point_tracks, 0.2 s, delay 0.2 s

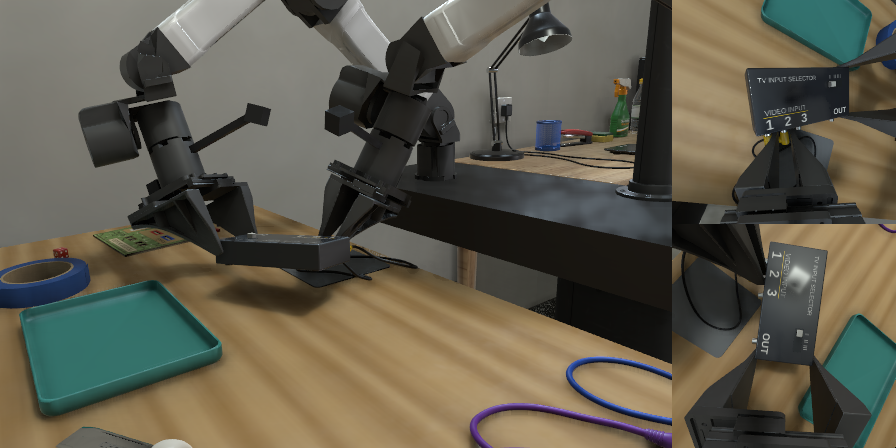R -121 21 638, 36 93 -8, -45 9 -89, 69. L -9 20 626, -43 90 9, -81 -42 41, 16. Camera 243, -4 -96 -26
0: (201.2, 148.6, 0.648)
1: (256.1, 235.8, 0.678)
2: (210.4, 244.9, 0.598)
10: (371.5, 147.0, 0.616)
11: (315.7, 233.1, 0.633)
12: (339.9, 246.3, 0.619)

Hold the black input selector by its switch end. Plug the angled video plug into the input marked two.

0: (201.8, 148.0, 0.648)
1: (255.3, 235.2, 0.673)
2: (214.7, 243.6, 0.603)
10: (377.1, 140.9, 0.615)
11: (321.8, 227.8, 0.632)
12: (346.3, 240.6, 0.618)
